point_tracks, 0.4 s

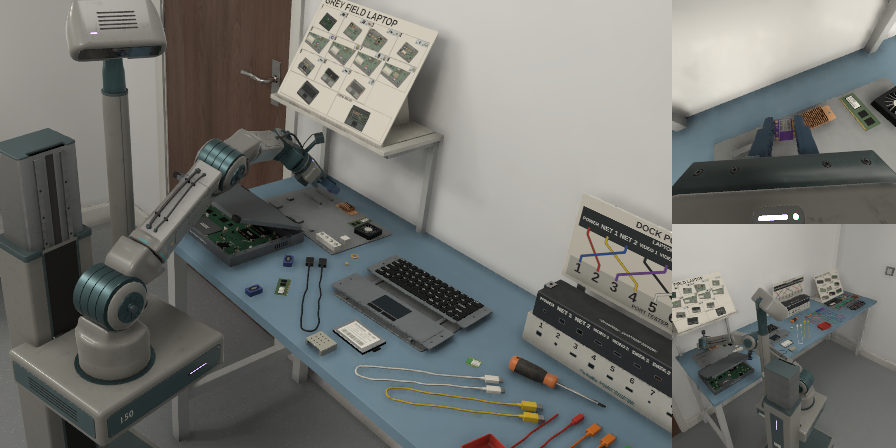R -8 -105 2169, 67 48 57, 34 49 -81, 26. Base. Camera 1013, 8 -87 -48
0: (302.9, 163.8, 2.101)
1: (329.5, 182.3, 2.187)
2: (334.9, 189.5, 2.151)
base: (0.000, 0.000, 0.000)

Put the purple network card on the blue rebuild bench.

0: (296.5, 168.7, 2.010)
1: (327.1, 192.2, 2.080)
2: (329.2, 198.5, 2.048)
